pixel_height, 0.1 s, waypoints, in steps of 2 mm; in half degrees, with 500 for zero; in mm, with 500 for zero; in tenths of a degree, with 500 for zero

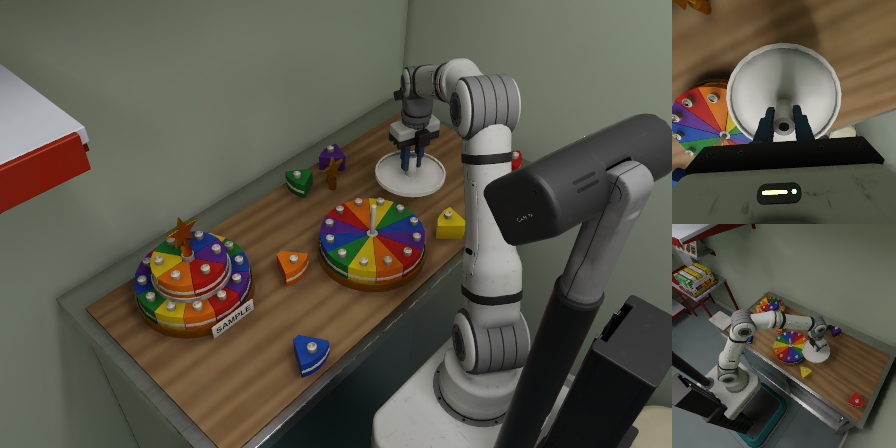R 185 883 1171, 0 100 1, 89 -1 45, 25. Base. Camera 1941, 0 68 73, 100 0 0

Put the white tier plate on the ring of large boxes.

R403161546500498500494 B500500500
